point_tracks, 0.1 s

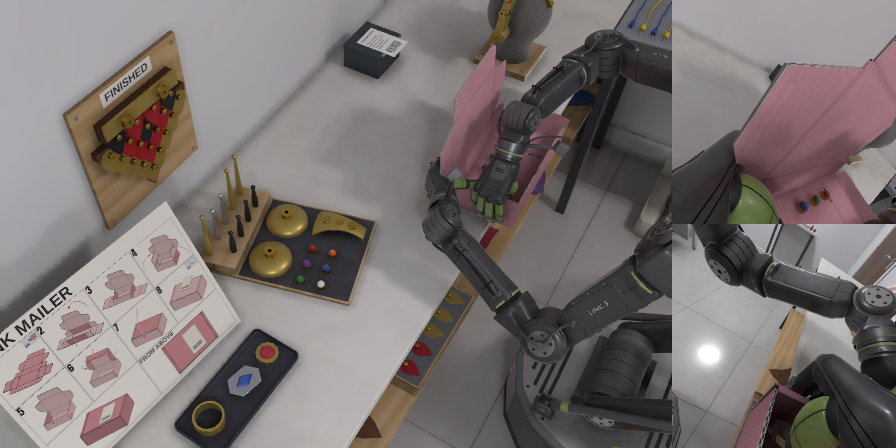R 361 -16 1609, 11 69 72, -58 63 -51, 4, tips 16 32 123, 21 50 125, 5 51 126, -12 54 120, -28 54 109. L 286 -122 1629, 73 -31 61, 68 48 -56, 76, tips 13 2 121, 21 -89 125, 4 -89 125, -13 -90 122, -27 -90 109. Base. Camera 1262, 0 -63 -77
0: (501.5, 175.7, 1.523)
1: (500.9, 212.2, 1.615)
2: (495.9, 218.9, 1.603)
3: (0.016, 0.032, 0.123)
4: (0.021, 0.050, 0.125)
5: (0.005, 0.051, 0.126)
6: (-0.012, 0.054, 0.120)
7: (-0.028, 0.054, 0.109)
10: (428.1, 183.6, 1.556)
11: (479.8, 178.2, 1.603)
12: (446.6, 159.2, 1.656)
13: (0.013, 0.002, 0.121)
14: (0.021, -0.089, 0.125)
15: (0.004, -0.089, 0.125)
16: (-0.013, -0.090, 0.122)
17: (-0.027, -0.090, 0.109)
base: (0.000, 0.000, 0.000)

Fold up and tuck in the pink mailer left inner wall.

0: (501.2, 175.5, 1.526)
1: (500.3, 212.5, 1.618)
2: (495.9, 218.1, 1.607)
3: (0.017, 0.040, 0.121)
4: (0.020, 0.042, 0.122)
5: (0.004, 0.044, 0.123)
6: (-0.012, 0.056, 0.121)
7: (-0.026, 0.051, 0.108)
10: (426.5, 182.7, 1.540)
11: (477.4, 182.0, 1.594)
12: (443.0, 160.7, 1.646)
13: (0.007, 0.005, 0.120)
17: (-0.027, -0.092, 0.109)
